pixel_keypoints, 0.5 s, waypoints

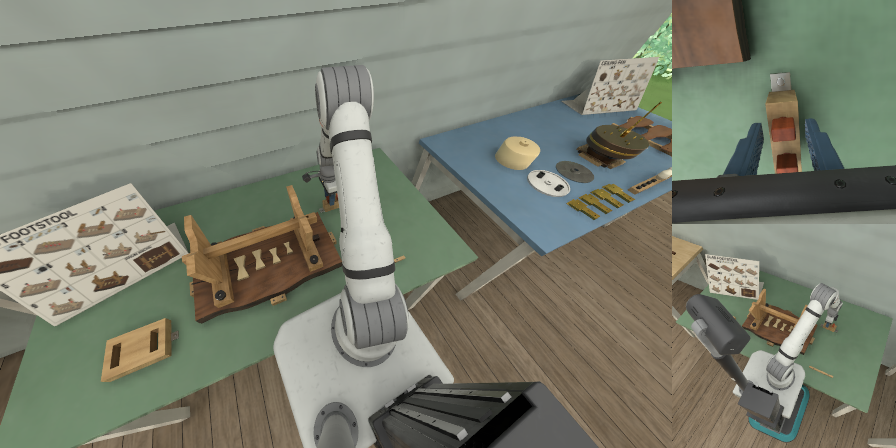R -28 -109 960, 0 58 81, -40 -75 53, 42. Base. Camera 777, 0 -59 -81

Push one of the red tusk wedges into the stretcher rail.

R492429500493463512492458489
